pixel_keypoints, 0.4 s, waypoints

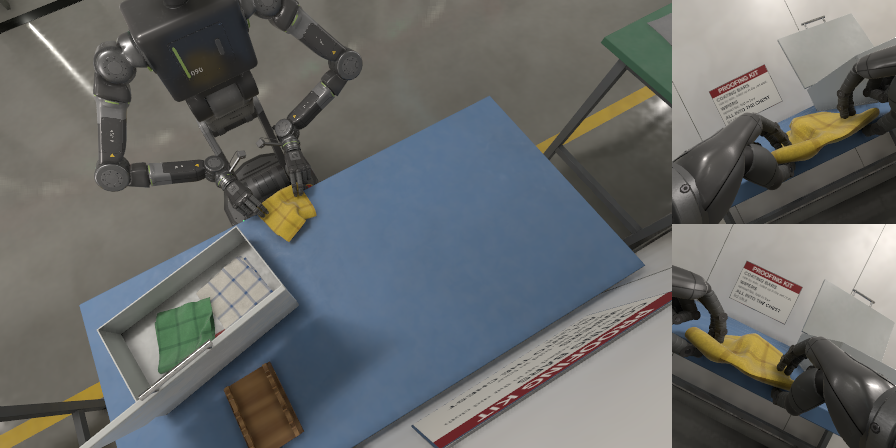R -249 -44 1291, 63 65 43, 33 28 -90, 27, tips 16 26 123, 23 67 125, 6 68 124, -10 41 62, -21 40 56. L -135 -112 1310, 11 93 35, -28 -31 91, 17, tips 16 -32 123, 23 -63 124, 6 -64 124, -10 -41 59, -22 -40 54. Base. Camera 2019, -6 -38 -92

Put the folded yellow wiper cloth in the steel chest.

R400441498425476494427480501t500505499i500499500m500499500r500500500l500500500 L455397498459448494461450501t500495499i500504499m500504499r500499497l500499498 B500500500
